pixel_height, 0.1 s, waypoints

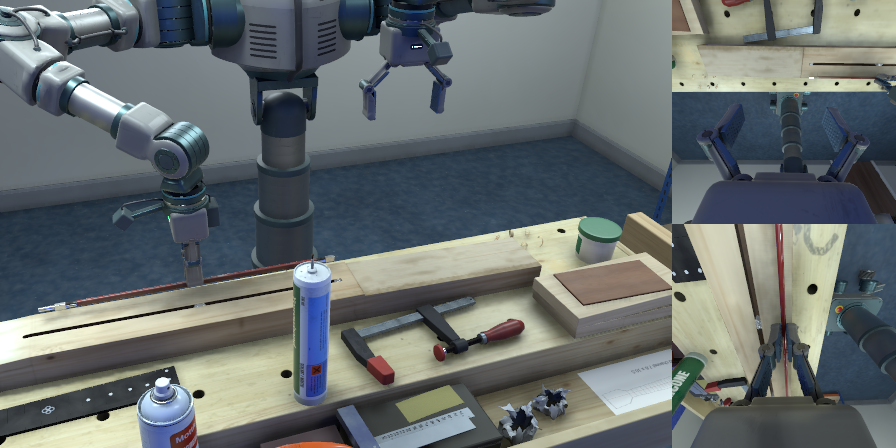R -207 634 889, 1 100 2, -34 -2 94, 5. L 112 378 952, 1 100 0, -95 1 -30, 96. Base. Camera 722, 2 51 86, 100 -3 0

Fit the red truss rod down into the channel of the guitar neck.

R192284082499501500495 L402114342499501500500 B500500500
